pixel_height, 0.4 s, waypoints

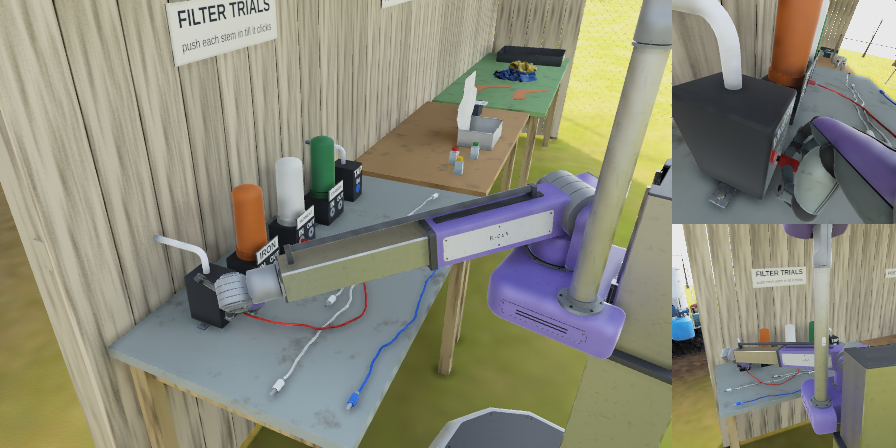R -263 805 1003, -41 89 20, 45 0 89, 0, tips 12 38 102, 19 61 102, 7 32 70, -8 29 64, -17 31 56. Base. Camera 837, 0 48 88, 100 1 0

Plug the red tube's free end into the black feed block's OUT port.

R234312031500492499500t509526479i507471476m500500500r499500499l501500500 B501500500
